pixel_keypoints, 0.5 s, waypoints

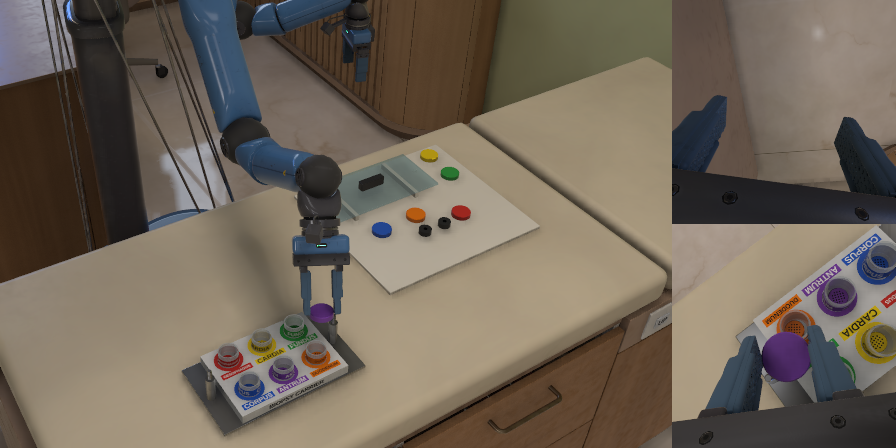R -24 142 1449, 2 100 5, -100 3 -9, 41. L 49 -418 2260, -4 77 63, -30 -61 73, 94. Base. Camera 1925, 4 -77 -63

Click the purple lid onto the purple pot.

R446570474463676471433678471 L520204500 B500500500
